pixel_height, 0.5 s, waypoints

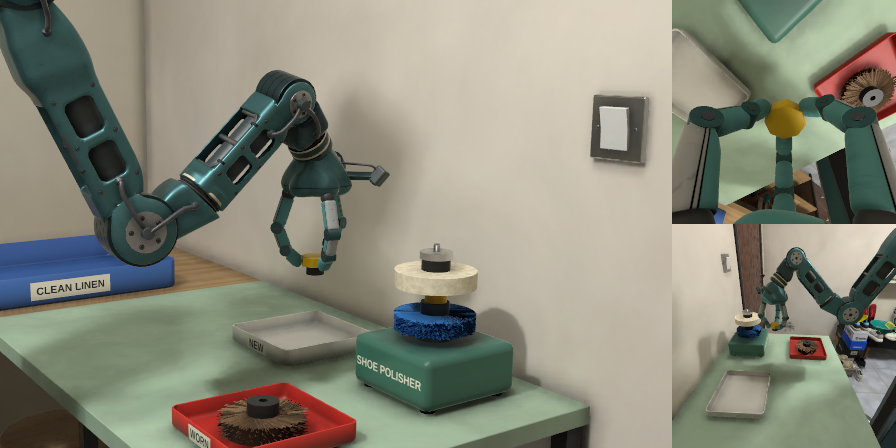R -25 284 1348, 1 100 0, -57 1 -82, 34, tips 0 -24 152, 22 13 152, -23 13 152. Base. Camera 479, 0 17 99, 100 -1 0

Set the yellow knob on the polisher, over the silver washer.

R371216256499464501486t500517492i477487487m523487488 B500500500
